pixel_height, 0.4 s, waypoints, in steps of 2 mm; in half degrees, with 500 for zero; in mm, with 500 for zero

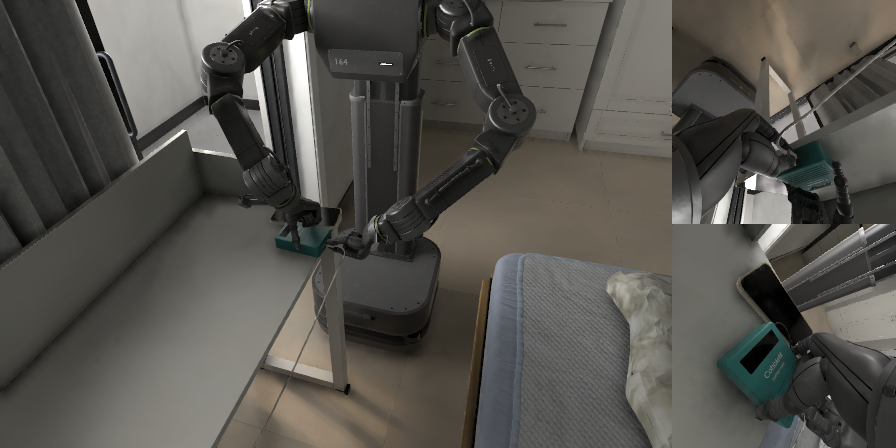R -102 641 795, 21 94 -28, 38 19 91, 48, tips 16 -1 105, 14 81 105, 5 37 55, -8 33 49, -17 32 45. L -44 649 772, -95 8 31, -14 -97 -19, 0, tips 12 -32 104, 14 -45 106, 5 -37 54, -8 -33 49, -18 -31 46. Camera 1414, -3 61 79, 100 6 0

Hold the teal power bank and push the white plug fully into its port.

R308237385500500499486t499542495i502455493m500500500r500500500l500500500 L328242383501501500500t502484494i503518492m500500500r500500500l500500500
